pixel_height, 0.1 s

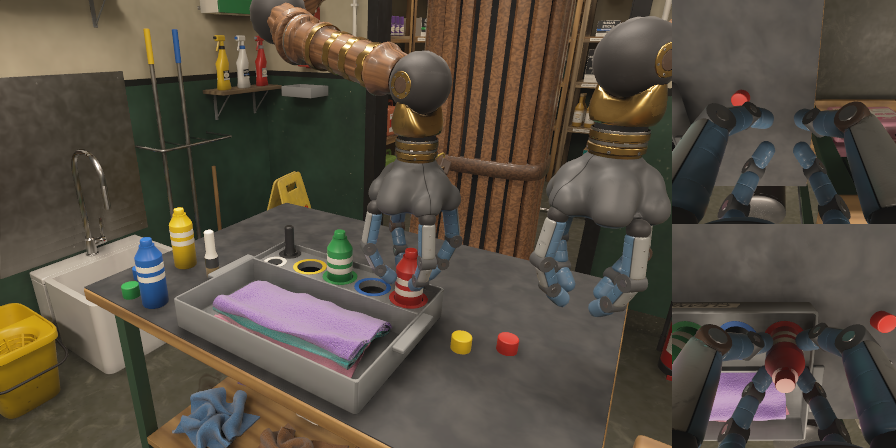R 114 335 641, 0 100 0, 18 0 -98, 40, tips 0 -31 179, 32 -1 179, 0 29 178, -29 0 178. L 319 299 520, 0 100 0, 98 0 18, 39, tips 0 29 179, 29 0 179, 0 -29 179, -30 0 179. Base. Camera 428, 0 37 93, 100 0 0

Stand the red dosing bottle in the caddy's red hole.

R408271093500500500503t500498500i502500500m500502500r498500500 L582290129t500500500i500500500m500500500r500500500 B500500500
